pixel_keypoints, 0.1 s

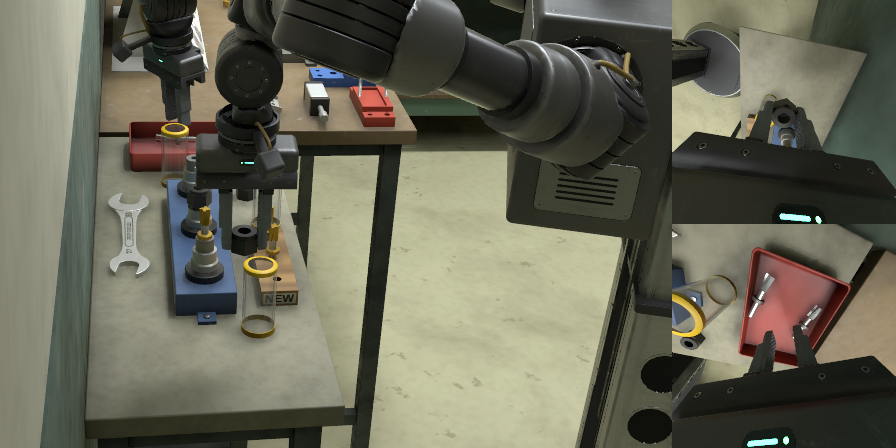R -264 -180 1776, 0 85 53, -66 -40 64, 26. L -106 15 1228, -7 87 48, -99 0 -14, 29. Base. Camera 786, 7 -87 -48

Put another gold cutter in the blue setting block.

R341206483355318481336302485 L411377500400518501417518498 B500500500
